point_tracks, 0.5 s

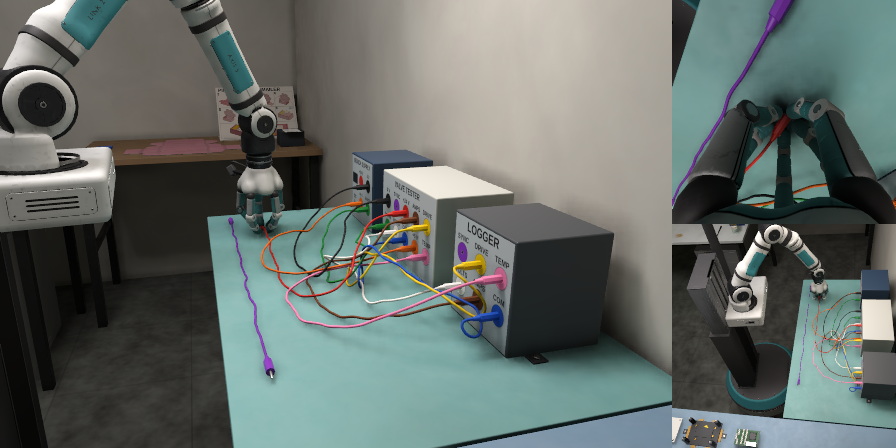R -179 2 1289, -1 92 39, 100 3 -3, 21, tips 0 -17 147, 18 -6 146, 11 14 147, -12 17 147, -20 -7 147. Base. Camera 393, -1 -96 -29
0: (259.0, 176.5, 1.243)
1: (252.6, 223.7, 1.290)
2: (269.4, 224.3, 1.288)
3: (0.000, -0.017, 0.147)
4: (0.018, -0.006, 0.146)
5: (0.011, 0.014, 0.147)
6: (-0.012, 0.017, 0.147)
7: (-0.020, -0.007, 0.147)
base: (0.000, 0.000, 0.000)

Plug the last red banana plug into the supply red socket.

0: (258.6, 174.6, 1.241)
1: (253.7, 221.9, 1.288)
2: (267.6, 222.4, 1.287)
3: (0.000, -0.015, 0.146)
4: (0.016, -0.005, 0.145)
5: (0.010, 0.012, 0.146)
6: (-0.009, 0.012, 0.145)
7: (-0.015, -0.005, 0.145)
